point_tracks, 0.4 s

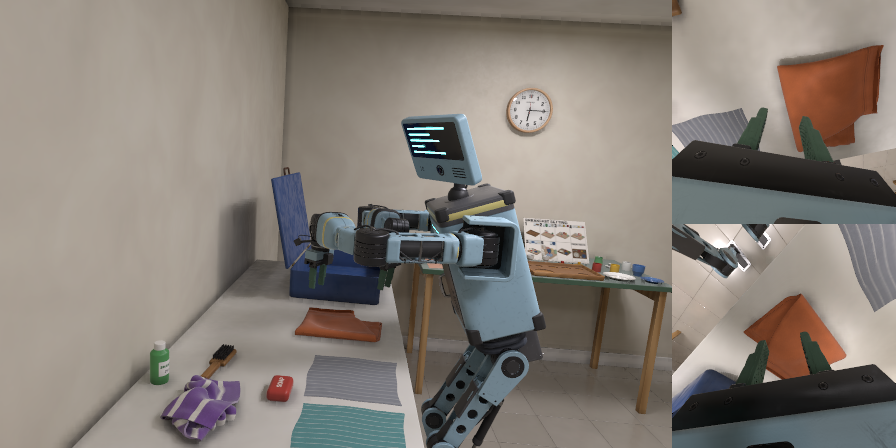R 171 215 1680, -18 96 19, -53 7 -84, 45. L -66 204 1641, -11 98 18, 52 -10 85, 45. Base. Camera 662, 6 -99 -16
0: (390.3, 251.6, 1.657)
1: (387.4, 282.4, 1.708)
2: (379.2, 285.6, 1.653)
10: (319.3, 248.4, 1.619)
11: (320.9, 280.2, 1.668)
12: (310.4, 284.1, 1.613)
base: (0.000, 0.000, 0.000)

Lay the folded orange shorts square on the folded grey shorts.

0: (388.2, 253.1, 1.656)
1: (388.6, 284.8, 1.701)
2: (375.8, 286.7, 1.658)
10: (316.5, 249.5, 1.618)
11: (320.8, 282.1, 1.661)
12: (306.0, 284.6, 1.617)
